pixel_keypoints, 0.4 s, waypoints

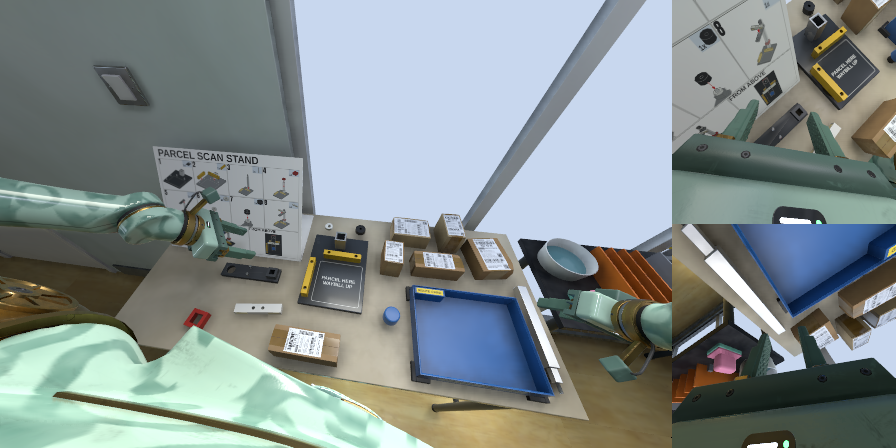R 467 180 476, -1 21 98, -90 -43 8, 39. L -227 46 558, 52 27 81, 48 69 -54, 68. Base. Head 22 49. Camera 593, 0 -65 -76

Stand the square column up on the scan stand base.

R767660609721633587697628586 B500500500 E499499
